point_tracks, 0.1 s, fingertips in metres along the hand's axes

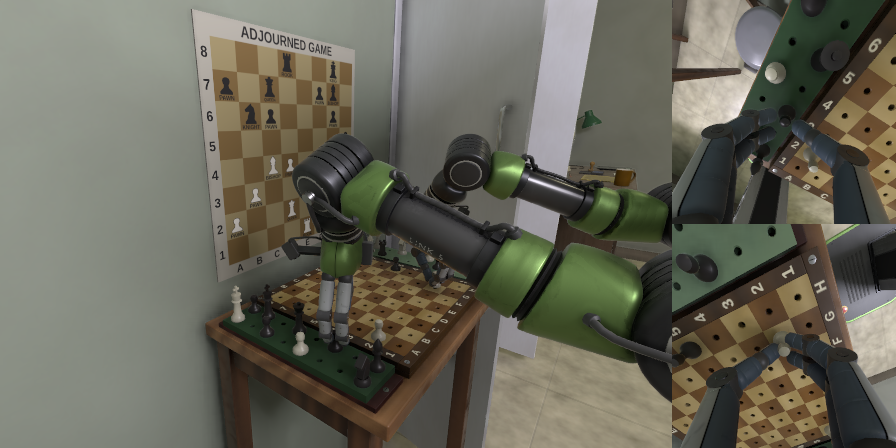R 192 102 720, 5 97 23, 54 17 -83, 4, tips 0 -12 145, 12 10 147, -12 10 147. L 4 152 529, -4 98 18, 22 -17 96, 17, tips 0 18 145, 12 -16 147, -12 -16 147. Base. Camera 327, 0 -96 -28
0: (433.3, 215.1, 0.692)
1: (427.9, 272.7, 0.730)
2: (437.2, 276.2, 0.710)
3 thumb: (0.000, -0.012, 0.145)
4 index: (0.012, 0.010, 0.147)
5 middle: (-0.012, 0.010, 0.147)
10: (341.6, 247.3, 0.508)
11: (340.3, 322.2, 0.547)
12: (334.9, 333.3, 0.512)
13 thumb: (0.000, 0.018, 0.145)
14 index: (0.012, -0.016, 0.147)
15 middle: (-0.012, -0.016, 0.147)
base: (0.000, 0.000, 0.000)

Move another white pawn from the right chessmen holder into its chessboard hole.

0: (433.0, 224.1, 0.696)
1: (427.8, 281.0, 0.734)
2: (436.4, 284.5, 0.715)
3 thumb: (0.000, -0.011, 0.145)
4 index: (0.012, 0.007, 0.146)
5 middle: (-0.012, 0.009, 0.147)
10: (341.8, 253.8, 0.511)
11: (340.1, 328.5, 0.547)
12: (335.5, 338.3, 0.517)
13 thumb: (0.000, 0.015, 0.145)
14 index: (0.012, -0.012, 0.147)
15 middle: (-0.012, -0.012, 0.147)
